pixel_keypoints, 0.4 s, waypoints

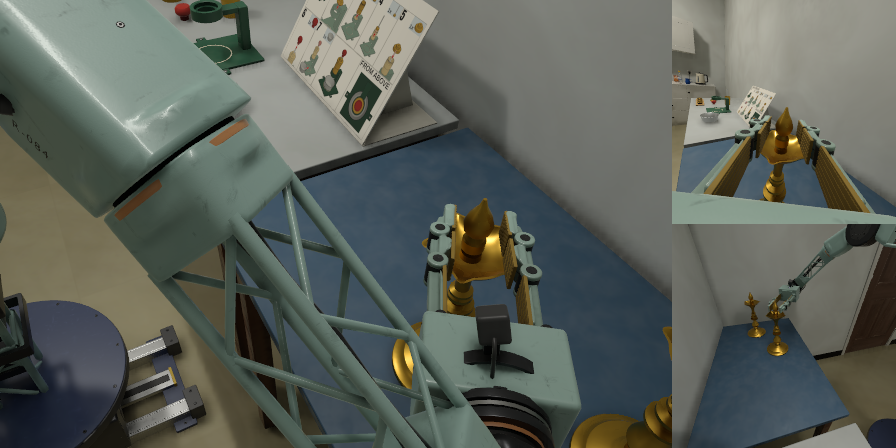R 157 9 627, 16 -61 77, 99 13 -10, 52. Camera 730, 2 -71 -70

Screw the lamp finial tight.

R656556454609500497675511497
